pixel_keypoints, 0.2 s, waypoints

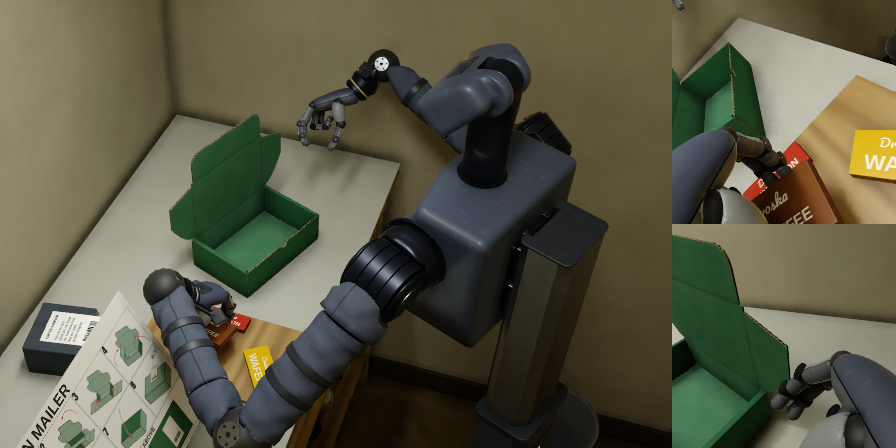R -38 -183 2125, -21 98 6, -96 -22 18, 42, tips 15 18 124, 24 75 126, 6 76 126, -10 41 66, -21 40 59. L -237 203 1842, -4 73 68, -53 56 -64, 53, tips 15 -14 124, 23 -82 125, 7 -81 125, -10 -43 56, -22 -42 51. Base. Camera 1486, 4 -73 -68

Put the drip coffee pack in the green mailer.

R493298500497381500468373500t500500500i500500500m500500500r500500499l500500500 L372558499367637501382608497t501483497i499509499m500508499r500500500l501501501 B500500500
